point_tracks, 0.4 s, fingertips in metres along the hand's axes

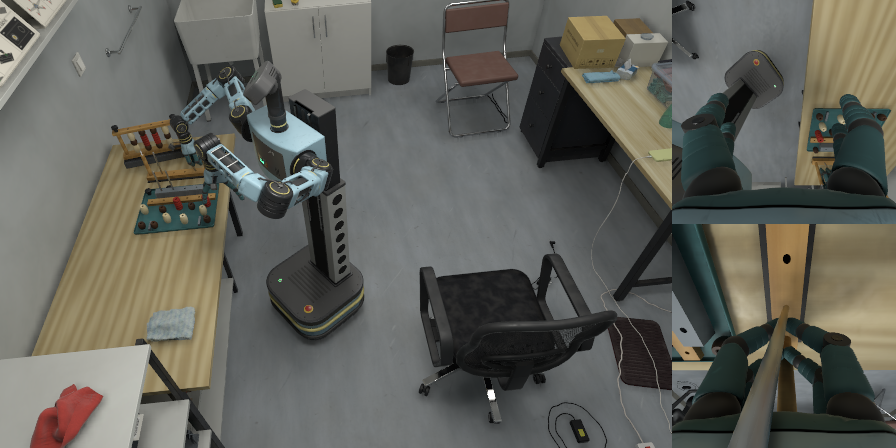R -664 -292 2231, 14 66 73, -9 -73 68, 0, tips 18 -5 131, 19 8 131, -19 6 131, -19 -6 131. L -401 -103 1667, 5 67 74, -100 10 -2, 112, tips 19 66 131, 19 -66 131, -19 -66 131, -19 66 131. Base. Camera 2262, -5 -68 -74
0: (186.5, 142.0, 2.142)
1: (195.7, 163.2, 2.224)
2: (196.2, 160.5, 2.237)
3 thumb: (0.018, -0.005, 0.131)
4 index: (0.019, 0.008, 0.131)
5 middle: (-0.019, 0.006, 0.131)
6 ring: (-0.019, -0.006, 0.131)
10: (214.3, 168.7, 1.579)
11: (204.0, 196.0, 1.666)
12: (240.9, 192.4, 1.668)
13 thumb: (0.019, 0.066, 0.131)
14 index: (0.019, -0.066, 0.131)
15 middle: (-0.019, -0.066, 0.131)
16 ring: (-0.019, 0.066, 0.131)
base: (0.000, 0.000, 0.000)

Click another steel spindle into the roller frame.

0: (187.2, 143.7, 2.150)
1: (196.3, 164.8, 2.231)
2: (196.7, 162.2, 2.245)
3 thumb: (0.018, 0.002, 0.128)
4 index: (0.019, -0.002, 0.127)
5 middle: (-0.019, -0.004, 0.127)
6 ring: (-0.019, 0.004, 0.127)
10: (214.1, 168.7, 1.579)
11: (203.9, 196.0, 1.666)
12: (240.8, 192.5, 1.668)
